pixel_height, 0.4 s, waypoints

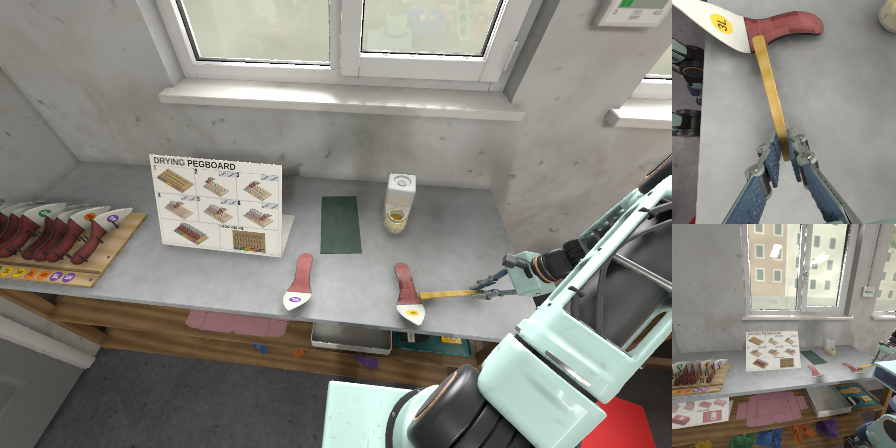R 411 722 375, -40 90 17, -5 -21 98, 13. Base. Head 6 49. Camera 761, 0 75 66, 100 0 0

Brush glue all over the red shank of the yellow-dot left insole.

R466290039500500499496 B500500500 E499500
